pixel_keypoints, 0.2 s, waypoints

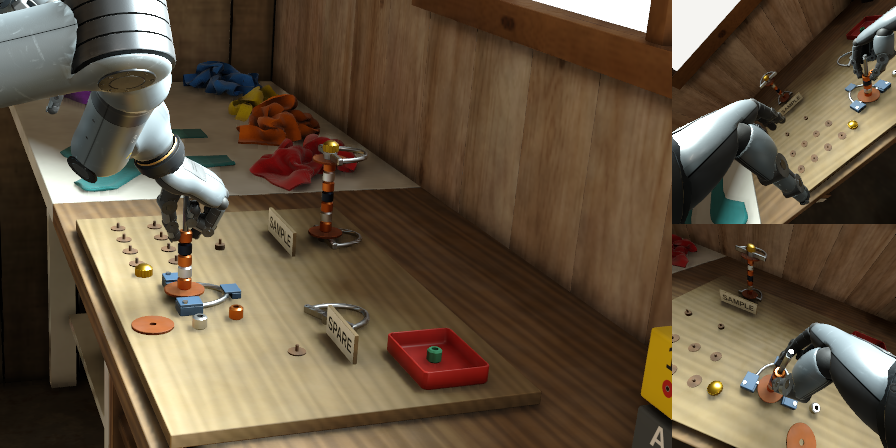R -204 11 1534, -24 79 57, 94 4 35, 6, tips 17 30 123, 25 60 125, 6 45 64, -14 43 56. L -365 -177 1687, -7 95 31, -97 0 -24, 96, tips 17 13 122, 29 -106 123, 6 -107 125, -18 -107 121. Base. Camera 630, 7 -95 -32

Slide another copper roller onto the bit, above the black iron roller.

R367402500340509499363510500t500499500i500501500m500500500r500500500 L259205500
